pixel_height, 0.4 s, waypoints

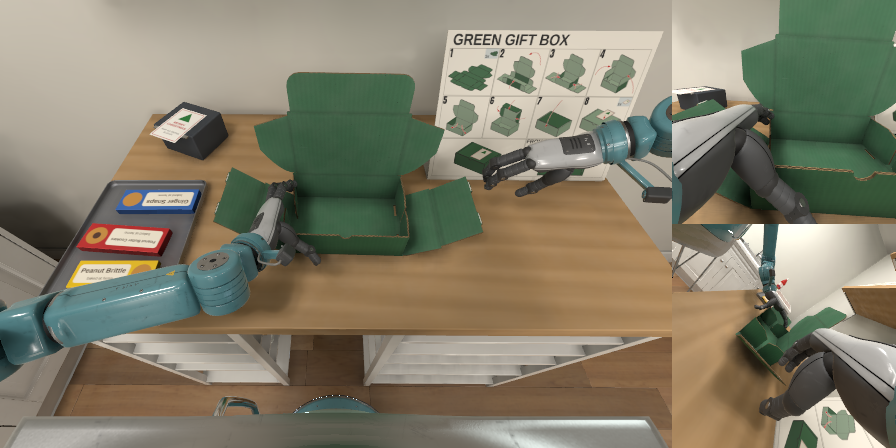R 311 396 368, -32 93 19, -94 -33 3, 56, tips 15 7 125, 21 79 126, 4 78 125. L -53 463 338, 66 65 38, 33 20 -92, 96, tips 14 37 105, 21 -130 107, 5 -130 109. Base. Head 0 54. Camera 510, 0 81 58, 100 0 0

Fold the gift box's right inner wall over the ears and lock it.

R504192093499500501486t500509500i501499500m500500500 L308220046499500500500t502501499i498502501m502501501 B500500500
